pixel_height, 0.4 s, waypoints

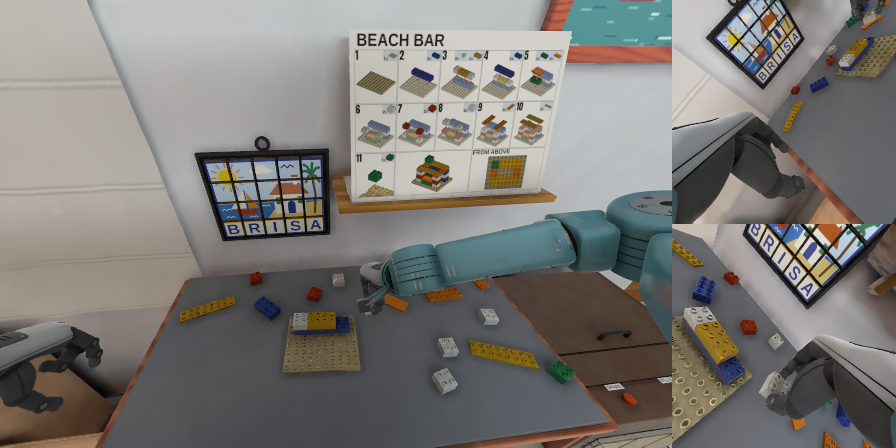R 79 460 365, 0 100 0, -29 0 96, 14, tips 15 26 124, 16 67 125, 6 44 63. L -389 394 173, 0 100 0, -15 0 -99, 26, tips 15 -18 125, 15 -75 126, 6 -44 74. Base. Head -16 34. Camera 547, 0 56 83, 100 0 0

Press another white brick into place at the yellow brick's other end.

R344311073500529501486t502521494i503480493m500500500 L073379153500500500499t500501500i500500500m500500500 B500500500 E500500
